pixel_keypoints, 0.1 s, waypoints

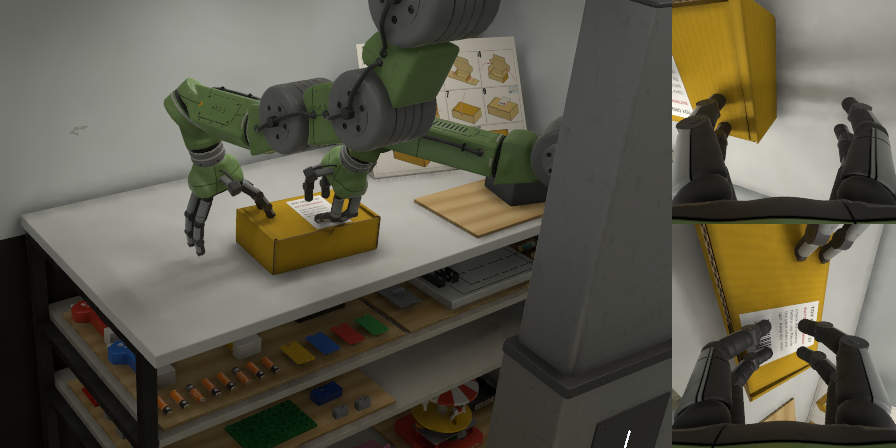R -23 -35 1684, -37 51 78, -41 -84 35, 29, tips 18 -21 146, 18 23 146, -18 23 146, -18 -22 147. L -191 4 1657, 18 79 59, -82 45 -35, 126, tips 18 73 146, 18 -73 147, -18 -74 146, -18 73 147. Base. Camera 826, 8 -89 -45

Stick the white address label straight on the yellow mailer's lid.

R513425498496499497483459500t500489503i500500500m500500500r500493502 L381426503363532501427485501t500501500i500508503m500517505r500500500 B500500500
